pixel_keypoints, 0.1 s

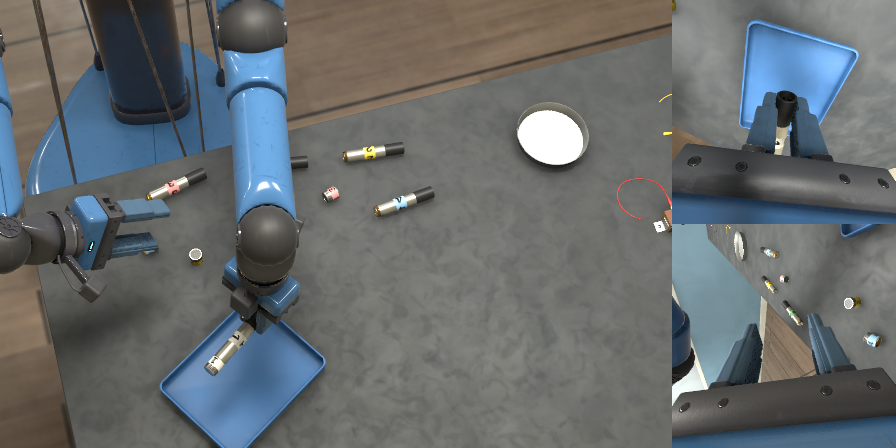R -255 2 1494, 74 -10 67, -38 75 54, 50. L -111 130 1513, -12 52 85, 79 57 -24, 19. Base. Camera 1553, 4 -43 -90

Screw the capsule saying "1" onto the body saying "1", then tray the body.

R240520506 L426580506426647507415634504 B500500500
